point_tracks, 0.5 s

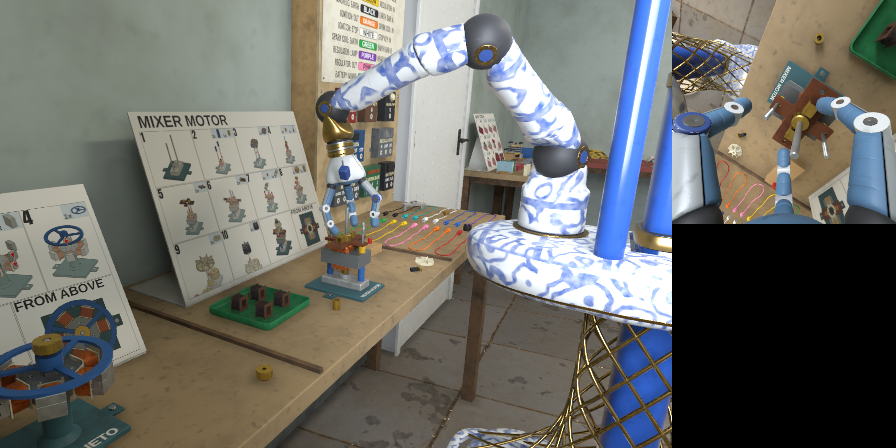R 40 -1 1062, 19 97 12, -84 9 53, 83, tips 0 -49 146, 43 25 146, -43 25 146. Base. Camera 412, 3 -97 -25
0: (343.2, 168.3, 1.047)
1: (373.9, 220.1, 1.034)
2: (333.7, 224.4, 1.089)
3: (0.000, -0.049, 0.146)
4: (0.043, 0.025, 0.146)
5: (-0.043, 0.025, 0.146)
base: (0.000, 0.000, 0.000)

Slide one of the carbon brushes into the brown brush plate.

0: (343.3, 146.7, 1.042)
1: (370.1, 199.0, 1.035)
2: (337.6, 203.5, 1.078)
3: (0.000, -0.037, 0.146)
4: (0.032, 0.019, 0.146)
5: (-0.032, 0.019, 0.146)
